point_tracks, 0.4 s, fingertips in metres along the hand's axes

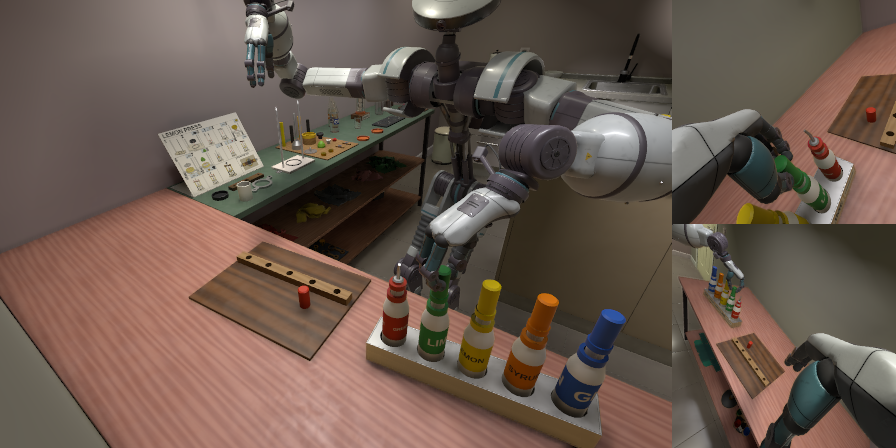R -222 -460 1079, 4 85 52, -11 52 -85, 119, tips 21 -14 152, 30 130 154, 6 130 155. L 195 91 627, -3 85 52, 88 -23 42, 17, tips 21 -40 152, 34 -78 154, 8 -77 153. Base. Camera 677, -4 -85 -52
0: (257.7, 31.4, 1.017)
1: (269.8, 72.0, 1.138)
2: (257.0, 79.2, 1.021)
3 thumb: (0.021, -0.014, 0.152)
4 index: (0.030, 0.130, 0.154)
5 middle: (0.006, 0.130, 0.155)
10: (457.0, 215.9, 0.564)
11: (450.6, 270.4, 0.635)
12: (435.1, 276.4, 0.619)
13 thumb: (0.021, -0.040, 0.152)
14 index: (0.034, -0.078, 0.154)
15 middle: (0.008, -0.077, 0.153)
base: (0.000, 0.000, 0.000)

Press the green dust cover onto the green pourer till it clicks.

0: (257.8, 31.5, 1.017)
1: (269.8, 72.1, 1.139)
2: (257.1, 79.3, 1.021)
10: (456.9, 217.9, 0.566)
11: (447.5, 273.1, 0.633)
12: (438.2, 276.7, 0.624)
13 thumb: (0.022, -0.050, 0.149)
14 index: (0.033, -0.073, 0.153)
15 middle: (0.008, -0.072, 0.152)
